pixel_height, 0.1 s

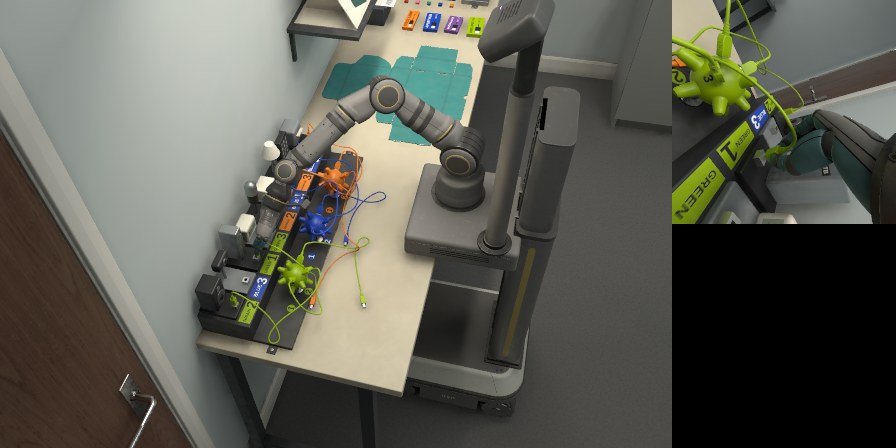R -296 1368 1071, -42 90 -9, -23 -20 -95, 1, tips 12 31 104, 13 51 106, 6 38 53. Base. Camera 1491, -5 77 64, 100 7 0

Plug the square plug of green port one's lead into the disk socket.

R256247125508497478499t502512496i502487496m500500500 B500500500
